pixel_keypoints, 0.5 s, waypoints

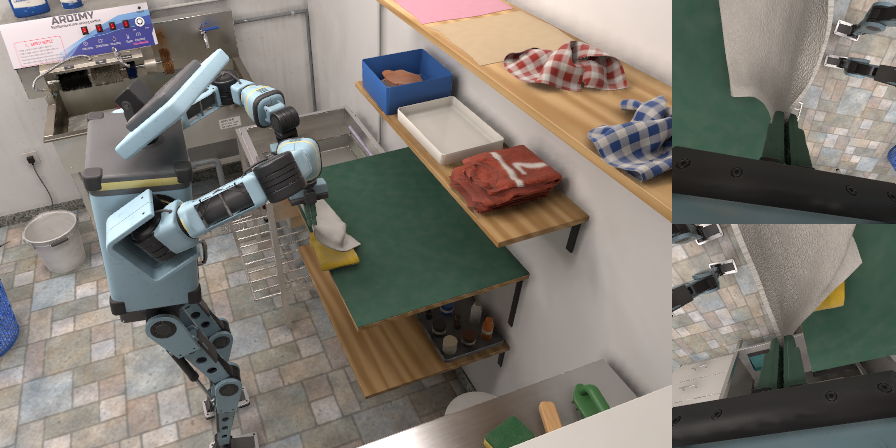R -71 -9 1637, 12 87 48, 95 -23 19, 3. L -146 -163 1842, 6 77 63, -96 22 -19, 3. Base. Camera 2092, -5 -77 -64

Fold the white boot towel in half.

R463445497464501497475498498 L447384498450430498454429497 B500500500
